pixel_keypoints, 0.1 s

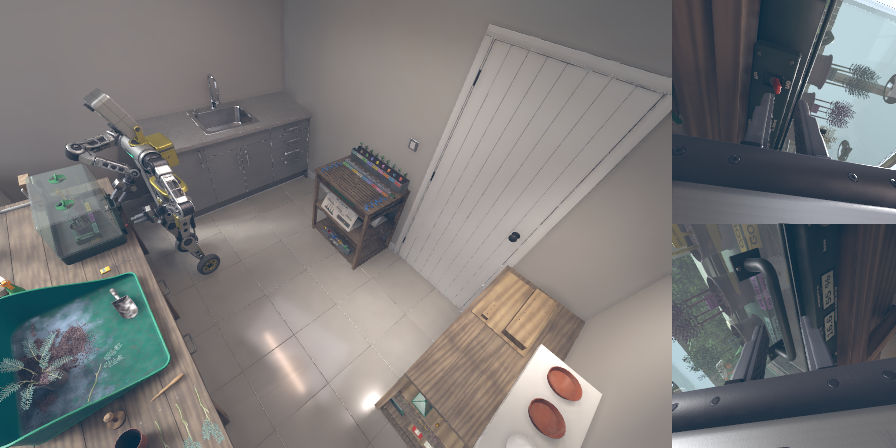R -1396 -161 1772, -60 80 5, 41 25 88, 35. L -1281 -23 1774, -85 42 -32, 0 -61 -79, 22. Base. Camera 1475, 11 -68 -73

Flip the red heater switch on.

R292438500 L319482500297490500301496500 B485500500
